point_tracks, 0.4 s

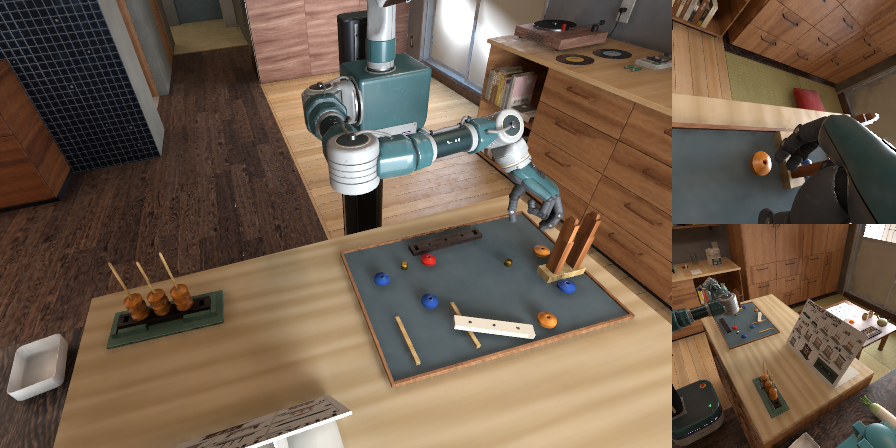R 433 -9 842, -2 87 50, 90 23 -36, 46, tips 15 16 125, 24 77 125, 6 77 125, -9 40 66, -21 39 60. Base. Camera 1444, -6 -77 -64
0: (543.1, 168.9, 0.783)
1: (511.7, 215.9, 0.854)
2: (543.7, 222.4, 0.831)
3: (0.015, 0.016, 0.125)
4: (0.024, 0.077, 0.125)
5: (0.006, 0.077, 0.125)
6: (-0.009, 0.040, 0.066)
7: (-0.021, 0.039, 0.060)
base: (0.000, 0.000, 0.000)

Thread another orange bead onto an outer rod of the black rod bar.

0: (563.1, 178.0, 0.784)
1: (531.2, 225.3, 0.852)
2: (564.0, 230.8, 0.830)
5: (0.007, 0.077, 0.125)
7: (-0.022, 0.039, 0.059)
